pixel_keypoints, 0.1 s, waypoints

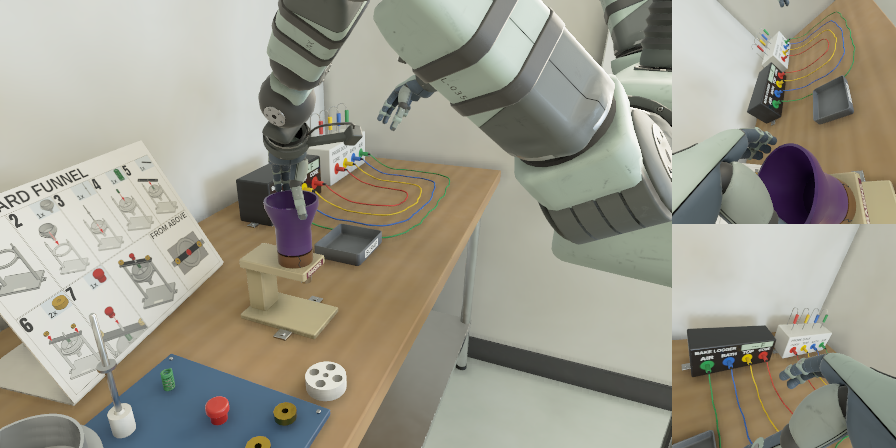R 113 -220 1025, -47 84 28, -17 -39 90, 72, tips 13 -3 105, 20 81 106, 5 82 105, -9 34 56. L -61 -33 751, 4 91 40, 21 39 -90, 81, tips 13 22 96, 18 -102 96, 3 -102 98, -10 -102 95. Base. Camera 1289, -3 -91 -40

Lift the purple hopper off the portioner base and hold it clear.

R580269501557351503546340498t500500500i500500500m500500500r500500500 L454355495440486503477454488t499500501i500500501m500500500r500500500 B500500500
